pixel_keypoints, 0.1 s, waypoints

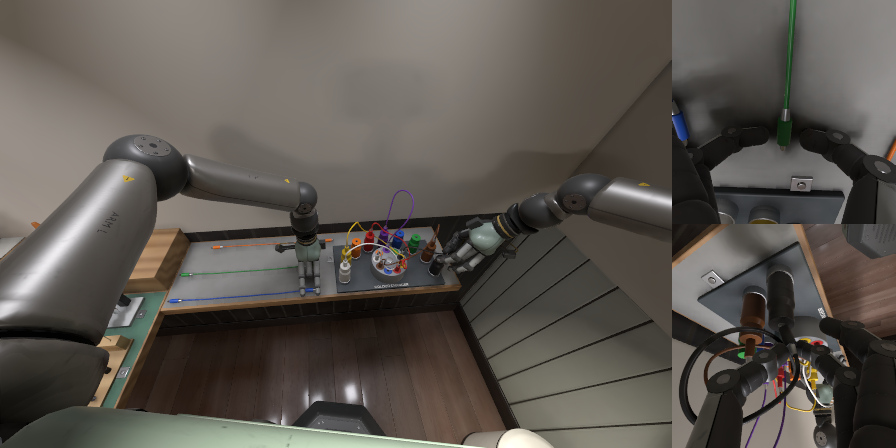R 320 79 657, -50 46 73, -32 69 -65, 3, tips 0 -4 143, 23 41 147, 0 17 149, -23 41 147. L -85 144 776, 0 69 72, -7 -72 69, 25, tips 0 23 129, 23 -103 129, 0 -20 131, -23 -102 130. Base. Camera 1511, 0 -69 -72

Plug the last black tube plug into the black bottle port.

R650514503610538499610543507t500492501i500500500m500501498r500501501 L471529501t500500500i500500500m500499501r500496496 B500501500
